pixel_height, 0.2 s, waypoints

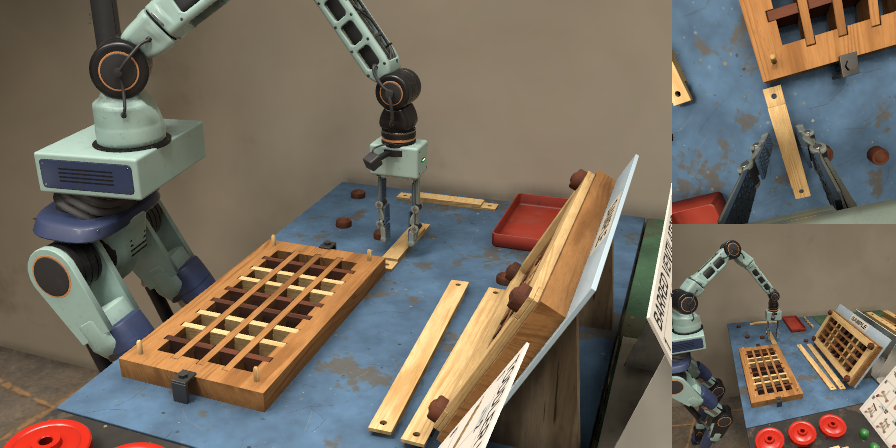R 101 613 1424, 0 100 0, -91 0 41, 42. Base. Camera 658, -1 38 92, 100 3 0

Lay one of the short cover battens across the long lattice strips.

R398238031500499500500
